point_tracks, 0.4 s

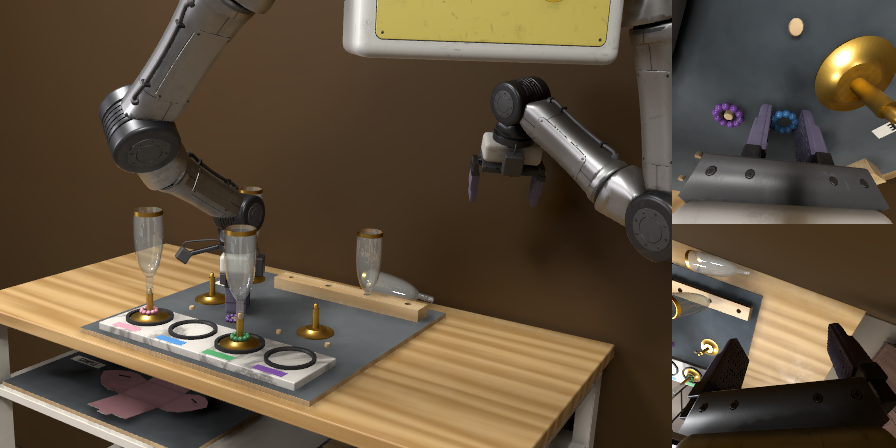R 292 -53 1392, -6 86 51, 99 9 -4, 94. L -183 147 1484, -4 97 23, 3 -23 97, 30. Base. Camera 1379, 3 -97 -23
0: (514.0, 129.5, 1.331)
1: (469.3, 189.6, 1.394)
2: (534.7, 195.6, 1.389)
10: (237.5, 239.8, 1.456)
11: (238.9, 297.8, 1.508)
12: (234.9, 306.5, 1.460)
base: (0.000, 0.000, 0.000)

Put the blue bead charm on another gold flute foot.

10: (234.7, 225.7, 1.456)
11: (236.1, 284.6, 1.506)
12: (232.4, 292.1, 1.462)
